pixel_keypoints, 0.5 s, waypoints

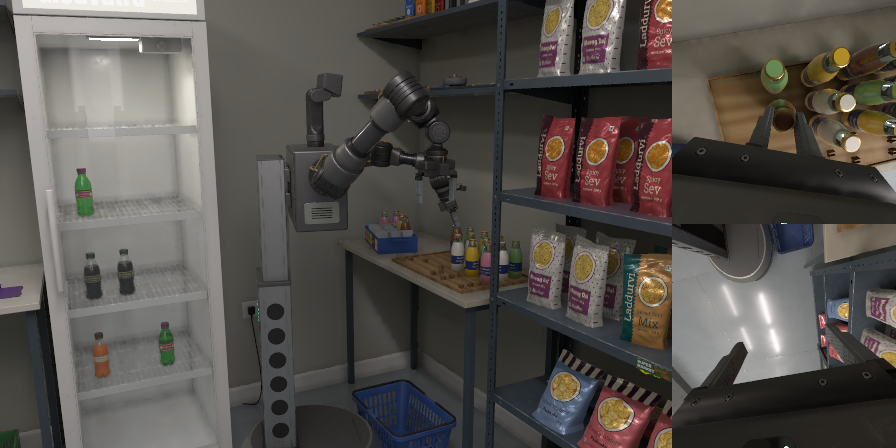R 318 -82 1893, 1 98 20, 91 -9 41, 110. L 530 -2 2608, 39 90 18, 1 20 -98, 29. Base. Camera 1499, -2 -98 -20

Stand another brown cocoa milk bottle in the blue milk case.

R599404500581463500615458500 L580434523591471528588469523
